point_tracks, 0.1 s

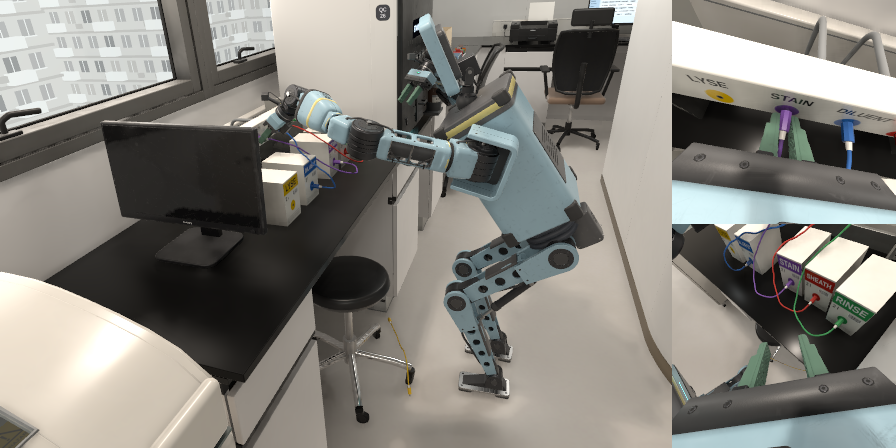R 262 -464 1803, -57 82 -1, -53 -36 77, 40. L -251 -295 1663, -63 54 56, 35 -44 83, 13. Base. Camera 1504, -6 -89 -45
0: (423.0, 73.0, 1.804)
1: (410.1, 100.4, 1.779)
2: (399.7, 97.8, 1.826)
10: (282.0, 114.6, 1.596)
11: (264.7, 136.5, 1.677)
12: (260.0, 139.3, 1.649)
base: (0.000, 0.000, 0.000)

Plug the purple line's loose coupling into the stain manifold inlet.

0: (422.4, 73.2, 1.805)
1: (409.5, 100.6, 1.781)
2: (399.1, 98.1, 1.827)
10: (278.7, 114.6, 1.599)
11: (259.9, 136.2, 1.674)
12: (257.1, 137.9, 1.657)
